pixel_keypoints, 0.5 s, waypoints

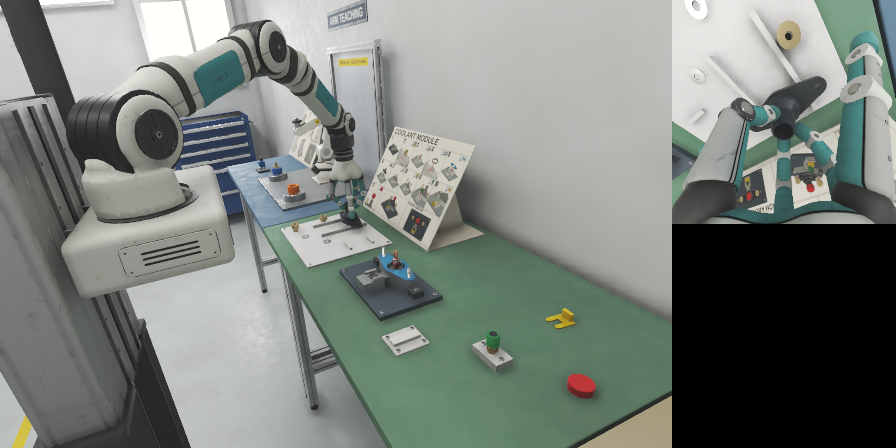R 42 -63 1257, 11 91 40, 93 -24 29, 25, tips 0 -21 146, 100 -33 140, 12 16 146, -12 16 146, -101 -33 140. Base. Camera 515, -11 -91 -40

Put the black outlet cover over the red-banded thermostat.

R512406447512465451520462448t500510496i494502503m494493496r506493496l501500501 B500500500
